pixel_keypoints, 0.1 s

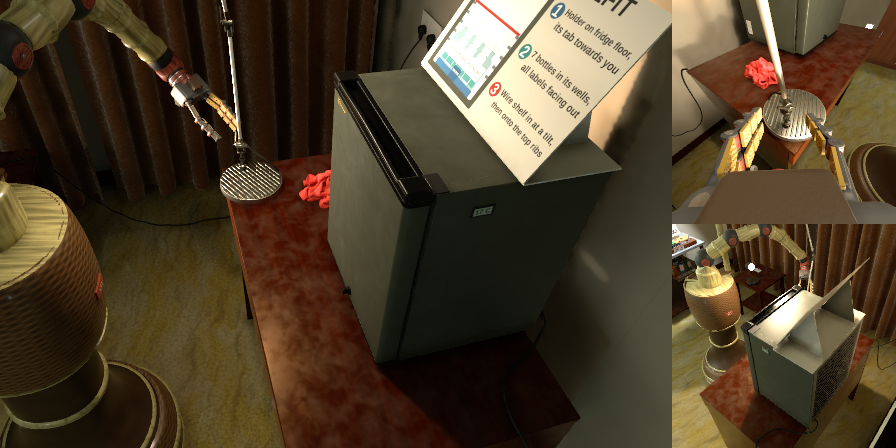R -328 -280 1561, 66 74 7, -55 55 -63, 70. Base. Camera 1780, 5 -72 -69

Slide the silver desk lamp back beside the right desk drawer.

R366322517403358507380376510
